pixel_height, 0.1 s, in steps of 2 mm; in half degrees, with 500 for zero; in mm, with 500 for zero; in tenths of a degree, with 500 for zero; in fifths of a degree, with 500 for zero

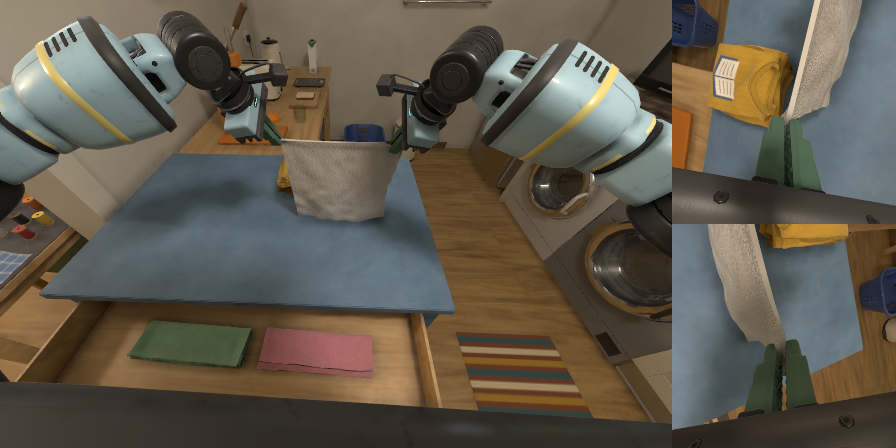R 132 265 472, -21 84 50, 5 -50 87, 6. L -135 250 481, 27 84 48, -4 51 -86, 3. Base. Head 3 48. Camera 1336, 0 74 67, 100 0 0

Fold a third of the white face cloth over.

R395154531499500500501 L272147537499500500503 B500500500
